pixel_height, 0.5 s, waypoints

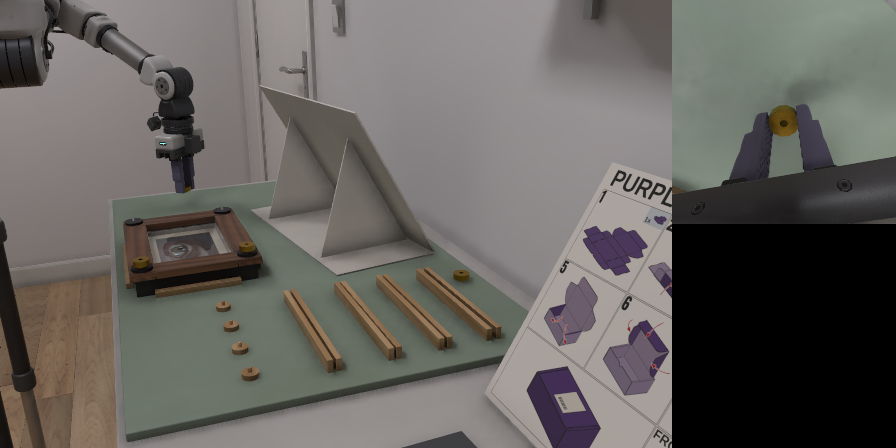R -350 397 1478, 0 100 0, 43 0 90, 23. Base. Camera 456, -1 32 95, 100 4 0

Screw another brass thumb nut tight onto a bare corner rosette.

R200179098500432501477 B500500500
